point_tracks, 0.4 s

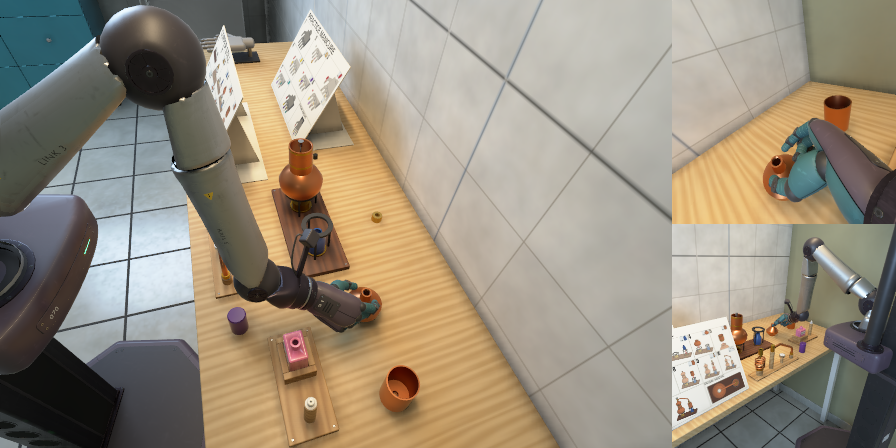R 55 145 740, 46 2 89, 74 55 -40, 25, tips 15 19 124, 15 74 125, 7 44 74, -10 40 66, -21 39 59. Base. Camera 724, 8 -66 -75
0: (335.0, 304.7, 0.633)
1: (353.9, 287.3, 0.749)
2: (370.8, 301.0, 0.731)
3: (0.015, 0.019, 0.124)
4: (0.015, 0.074, 0.125)
5: (0.007, 0.044, 0.074)
6: (-0.010, 0.040, 0.066)
7: (-0.021, 0.039, 0.059)
base: (0.000, 0.000, 0.000)

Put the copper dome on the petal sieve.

0: (337.3, 303.7, 0.641)
1: (356.1, 287.0, 0.756)
2: (372.2, 299.9, 0.739)
3: (0.015, 0.022, 0.124)
4: (0.015, 0.072, 0.125)
5: (0.006, 0.044, 0.074)
6: (-0.010, 0.040, 0.065)
7: (-0.021, 0.039, 0.060)
